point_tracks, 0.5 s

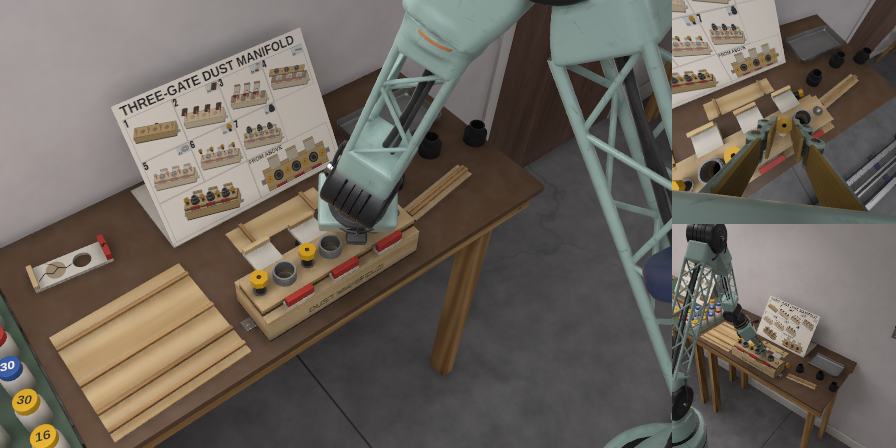R 30 -6 1275, -1 13 99, 100 2 1, 28. Camera 1117, 1 -64 -77
0: (354.1, 210.0, 1.156)
1: (338.3, 219.3, 1.275)
2: (365.0, 219.9, 1.275)

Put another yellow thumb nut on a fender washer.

0: (354.7, 207.0, 1.150)
1: (341.4, 216.7, 1.269)
2: (362.9, 217.1, 1.269)
